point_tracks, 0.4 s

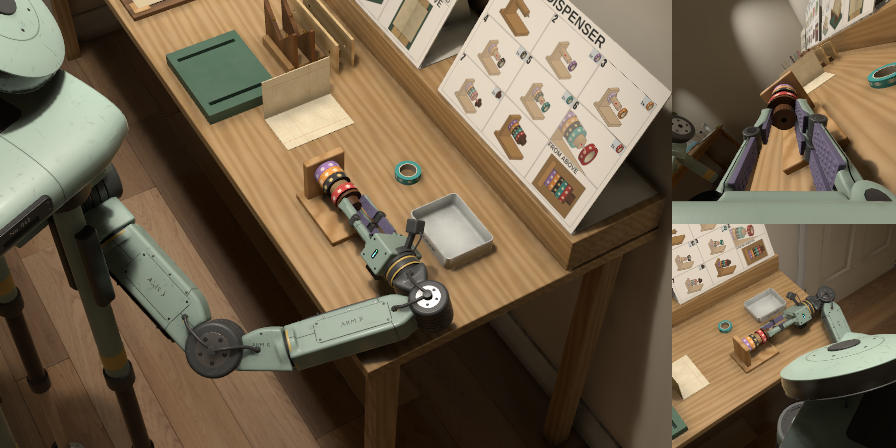R 35 -26 1982, -50 -66 56, 70 8 71, 29. Base. Camera 1571, -1 -65 -76
0: (390.2, 254.3, 1.914)
1: (345.1, 207.2, 1.964)
2: (364.1, 209.7, 1.999)
base: (0.000, 0.000, 0.000)

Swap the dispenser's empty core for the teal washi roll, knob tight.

0: (390.2, 254.2, 1.914)
1: (348.2, 201.5, 1.958)
2: (361.0, 214.7, 2.005)
